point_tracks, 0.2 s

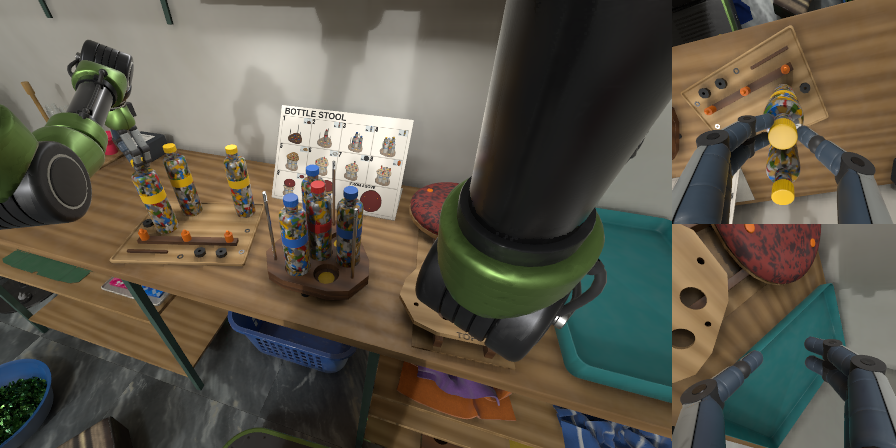R 428 -7 614, 41 33 85, 55 -83 6, 45, tips 0 -32 146, 12 30 147, -12 30 147. L -502 -160 768, 0 77 64, -83 -36 43, 25, tips 0 22 146, 12 -19 147, -12 -21 147. Base. Camera 604, 0 -77 -64
0: (560.8, 194.9, 0.512)
1: (539.8, 233.0, 0.612)
2: (556.5, 206.0, 0.615)
3: (0.000, -0.032, 0.146)
4: (0.012, 0.030, 0.147)
5: (-0.012, 0.030, 0.147)
10: (113.0, 111.7, 0.691)
11: (130.4, 157.0, 0.778)
12: (140.1, 161.9, 0.758)
13: (0.000, 0.022, 0.146)
14: (0.012, -0.019, 0.147)
15: (-0.012, -0.021, 0.147)
base: (0.000, 0.000, 0.000)

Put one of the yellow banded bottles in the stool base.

0: (560.8, 194.8, 0.512)
1: (539.6, 233.0, 0.612)
2: (556.5, 205.9, 0.615)
4: (0.012, 0.031, 0.147)
5: (-0.012, 0.031, 0.147)
10: (113.0, 111.7, 0.691)
11: (132.2, 158.0, 0.774)
12: (138.2, 161.0, 0.762)
13: (0.000, 0.003, 0.138)
14: (0.012, -0.006, 0.142)
15: (-0.012, -0.006, 0.141)
